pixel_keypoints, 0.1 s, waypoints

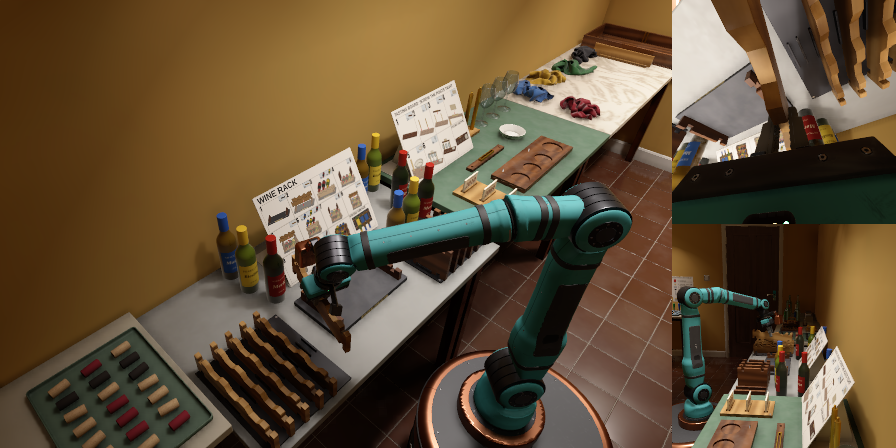R -42 191 1209, -18 53 83, -88 29 -37, 14. Base. Camera 1085, 1 -77 -64

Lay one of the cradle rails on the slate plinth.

R493552513495582511487583519
